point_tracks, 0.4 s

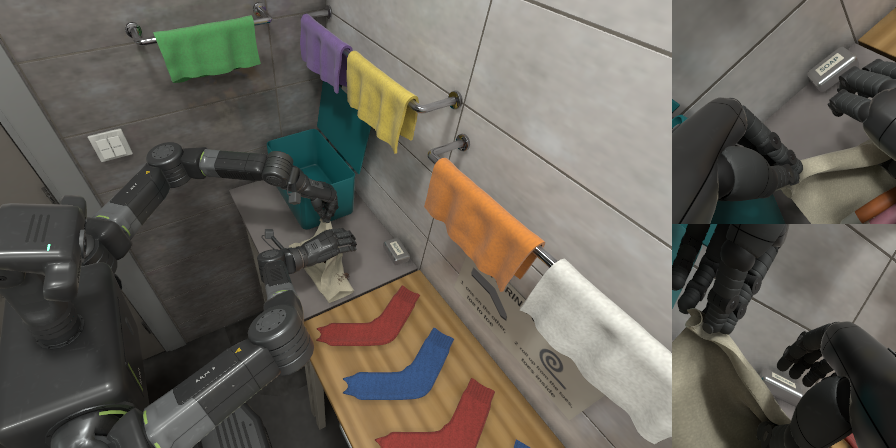R 12 63 1102, 56 18 81, 68 -66 -33, 52, tips 15 13 124, 21 81 125, 4 81 125, -13 79 122, -28 81 110. L -28 -18 1121, 9 72 69, -96 26 -14, 0, tips 15 -43 125, 23 -48 125, 5 -52 127, -13 -47 122, -27 -49 109. Base. Camera 1755, 0 -69 -73
0: (314.0, 238.7, 1.005)
1: (330.8, 252.7, 1.114)
2: (347.9, 236.6, 1.091)
3: (0.015, 0.013, 0.124)
4: (0.021, 0.081, 0.125)
5: (0.004, 0.081, 0.125)
6: (-0.013, 0.079, 0.122)
7: (-0.028, 0.081, 0.110)
10: (320.8, 184.5, 1.038)
11: (322.2, 217.7, 1.120)
12: (328.7, 215.9, 1.123)
13: (0.015, -0.043, 0.125)
14: (0.023, -0.048, 0.125)
15: (0.005, -0.052, 0.127)
16: (-0.013, -0.047, 0.122)
17: (-0.027, -0.049, 0.109)
base: (0.000, 0.000, 0.000)

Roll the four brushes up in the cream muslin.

0: (314.3, 244.7, 0.989)
1: (332.1, 257.6, 1.096)
2: (347.9, 243.0, 1.075)
3: (0.015, 0.018, 0.124)
4: (0.021, 0.076, 0.125)
5: (0.004, 0.078, 0.125)
6: (-0.013, 0.076, 0.122)
7: (-0.028, 0.078, 0.110)
10: (320.8, 184.4, 1.038)
11: (322.1, 217.6, 1.120)
12: (328.7, 215.8, 1.123)
13: (0.018, -0.067, 0.116)
14: (0.020, -0.036, 0.120)
15: (0.005, -0.041, 0.122)
